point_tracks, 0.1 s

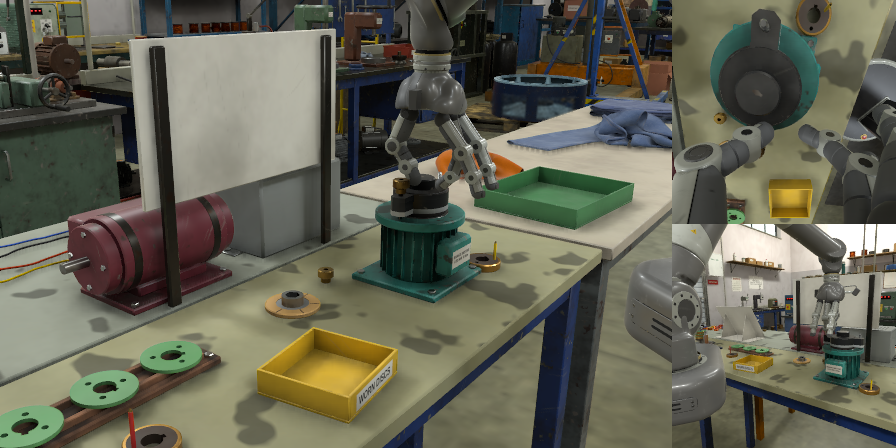R 153 -80 1187, 0 95 31, 84 17 -51, 27, tips 0 -23 173, 30 103 172, 0 27 177, -30 103 172. Camera 495, 1 -95 -31
0: (429.0, 104.2, 1.150)
1: (413.5, 173.8, 1.199)
2: (438.7, 177.6, 1.175)
3: (0.000, -0.023, 0.173)
4: (0.030, 0.103, 0.172)
5: (0.000, 0.027, 0.177)
6: (-0.030, 0.103, 0.172)

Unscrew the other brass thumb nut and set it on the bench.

0: (418.6, 104.0, 1.152)
1: (401.7, 173.2, 1.203)
2: (430.3, 177.5, 1.176)
3: (0.000, -0.030, 0.175)
